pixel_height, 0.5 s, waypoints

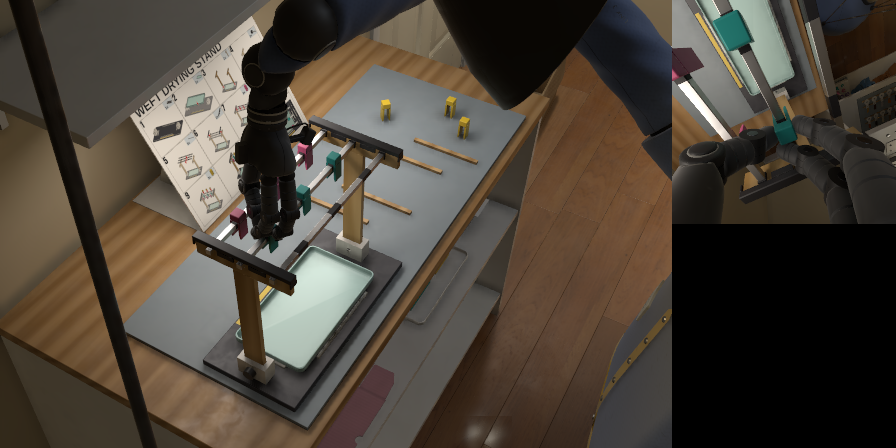R -110 981 963, -6 97 -25, 53 -18 -83, 4, tips 0 -17 176, 15 17 179, -15 3 175. Base. Camera 1318, 0 71 70, 100 0 0

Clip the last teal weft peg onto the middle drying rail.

R264225336500500500511t500493500i500506500m500510500 B500500500
